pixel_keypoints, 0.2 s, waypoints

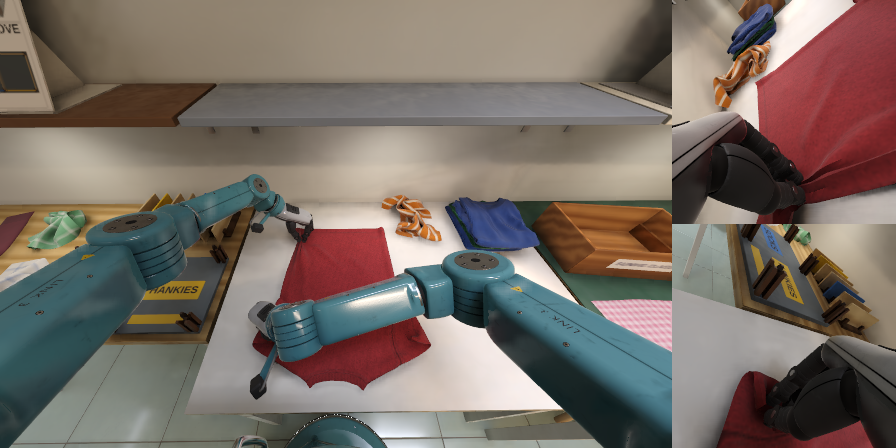R -145 249 511, 0 70 71, -75 -48 47, 0, tips 16 39 125, 23 51 126, 5 43 123. L -108 44 714, 0 70 71, -97 18 -18, 0, tips 16 -38 125, 23 -51 126, 5 -51 126. Base. Head 0 46. Camera 1339, 0 -70 -72

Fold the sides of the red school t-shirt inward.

R421620465439661468431649475t503532484i495478489m500493496 L461476498462519498468517498t504464483i496522489m500511494 B500500500 E500499
